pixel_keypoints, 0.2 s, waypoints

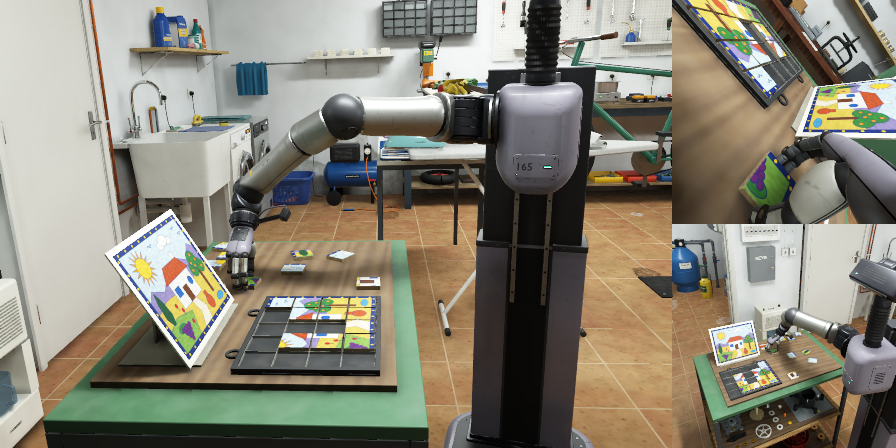R -194 122 1222, 3 96 27, -17 27 -95, 46, tips 13 8 105, 20 67 105, 5 66 105, -8 34 53. Base. Camera 1266, -4 -96 -27

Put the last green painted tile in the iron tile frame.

R406501499414574494406587505t500510499i500495499m500495500r500500498 B500500500
